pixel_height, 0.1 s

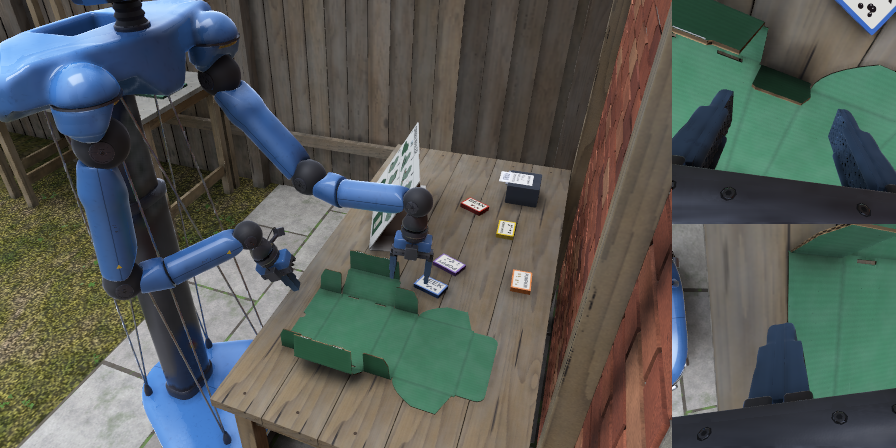R -156 984 1128, 46 88 12, 88 -44 -19, 0. L 161 933 1094, -6 100 -7, 97 4 -24, 80. Base. Camera 1057, -2 57 82, 100 4 0

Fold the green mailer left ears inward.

R306277056518524502500 L407288082500517500500 B500500500
